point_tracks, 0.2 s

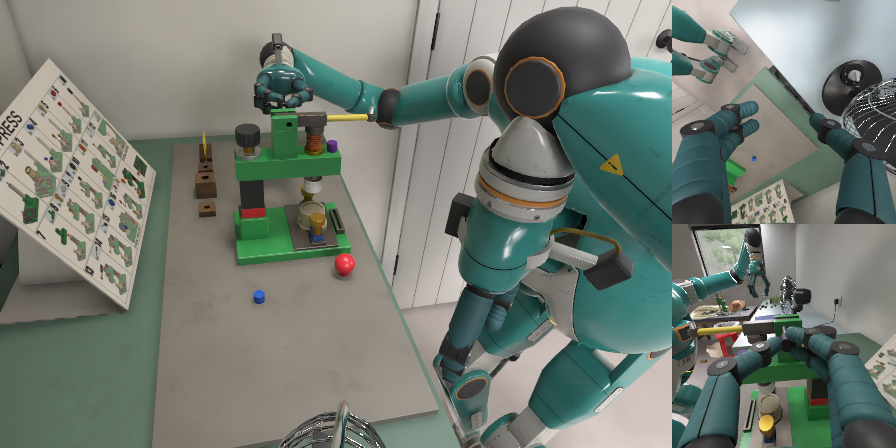R -88 -207 836, 15 60 -79, -99 6 -15, 5, tips 0 -10 143, 12 10 145, -12 13 145. L 117 99 425, -5 79 61, -53 49 -69, 56, tips 0 37 145, 12 -36 146, -12 -36 147. Base. Camera 599, 5 -79 -61
0: (279.2, 77.5, 0.930)
1: (290.9, 102.5, 0.838)
2: (276.4, 102.8, 0.834)
3: (0.000, -0.010, 0.143)
4: (0.012, 0.010, 0.145)
5: (-0.012, 0.013, 0.145)
10: (505.2, 228.2, 0.352)
11: (452.8, 366.6, 0.398)
12: (482.8, 309.7, 0.451)
13: (0.000, 0.037, 0.145)
14: (0.012, -0.036, 0.146)
15: (-0.012, -0.036, 0.147)
base: (0.000, 0.000, 0.000)

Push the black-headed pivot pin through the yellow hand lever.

0: (279.7, 78.5, 0.927)
1: (289.8, 103.8, 0.834)
2: (278.1, 104.0, 0.831)
3: (0.000, 0.011, 0.132)
4: (0.012, -0.005, 0.138)
5: (-0.012, -0.010, 0.133)
10: (505.1, 228.3, 0.352)
11: (452.6, 366.7, 0.398)
12: (482.7, 309.7, 0.451)
13: (0.000, 0.038, 0.146)
